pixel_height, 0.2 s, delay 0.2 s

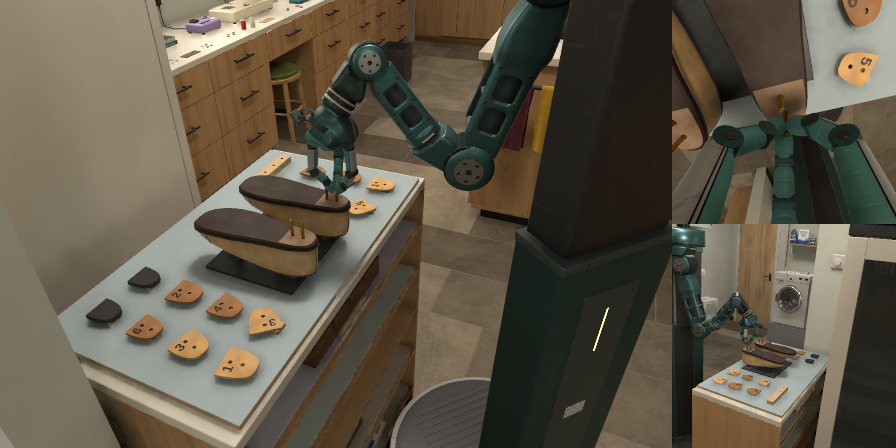R -26 514 885, 0 100 0, 95 0 32, 2, tips 0 -7 152, 10 6 152, -8 5 152. Base. Camera 664, -3 57 82, 100 5 0

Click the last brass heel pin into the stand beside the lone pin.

R335182154500500500509t500496500i504503500m495503500
